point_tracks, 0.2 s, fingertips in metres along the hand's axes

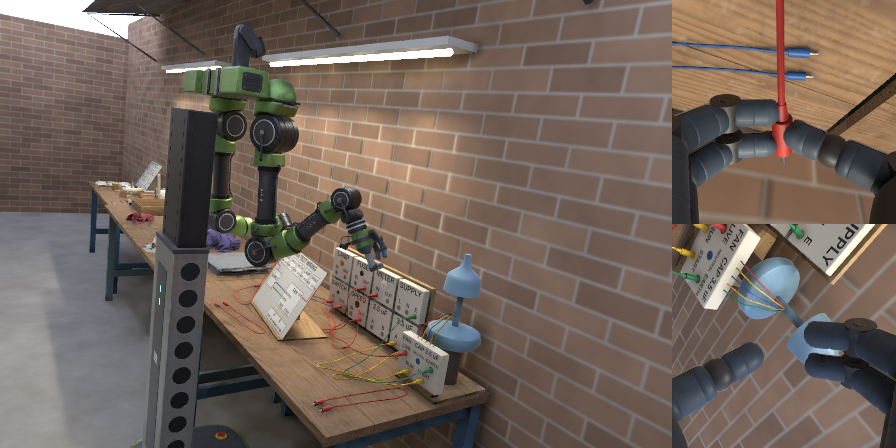R 144 120 1566, 55 65 53, 12 -69 72, 25, tips 0 -21 130, 12 20 131, -12 20 131. L -262 176 2430, 13 87 48, -77 -22 60, 2, tips 0 9 126, 12 -11 130, -12 -11 130. Base. Camera 808, 13 -97 -19
0: (361.4, 237.0, 1.503)
1: (381.0, 266.9, 1.550)
2: (381.8, 256.2, 1.582)
3 thumb: (0.000, -0.021, 0.130)
4 index: (0.012, 0.020, 0.131)
5 middle: (-0.012, 0.020, 0.131)
10: (276.1, 238.3, 2.372)
11: (279.0, 258.9, 2.437)
12: (282.3, 260.1, 2.423)
13 thumb: (0.000, 0.009, 0.126)
14 index: (0.012, -0.011, 0.130)
15 middle: (-0.012, -0.011, 0.130)
base: (0.000, 0.000, 0.000)

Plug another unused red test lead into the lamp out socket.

0: (361.4, 237.0, 1.503)
1: (381.0, 266.9, 1.550)
2: (381.8, 256.3, 1.582)
3 thumb: (0.000, -0.022, 0.130)
4 index: (0.012, 0.021, 0.131)
10: (287.8, 229.4, 2.362)
11: (291.9, 250.0, 2.428)
12: (295.0, 250.9, 2.416)
13 thumb: (0.000, -0.005, 0.117)
14 index: (0.012, 0.003, 0.122)
15 middle: (-0.012, 0.003, 0.122)
